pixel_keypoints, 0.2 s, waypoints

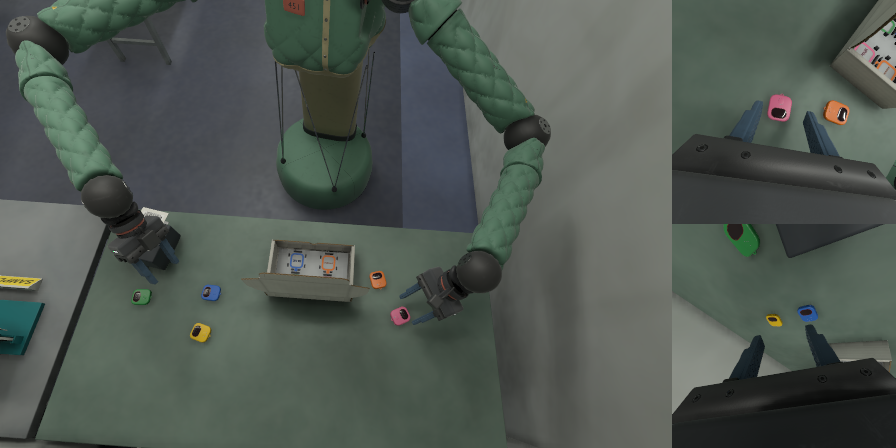R -417 108 805, 25 79 56, 40 -61 68, 58. L 190 211 841, -53 53 66, -38 -85 37, 58. Base. Camera 922, 2 -40 -92

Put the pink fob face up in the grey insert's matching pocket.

R308532506333596529351556518 L609595501567602500581645501 B500500500
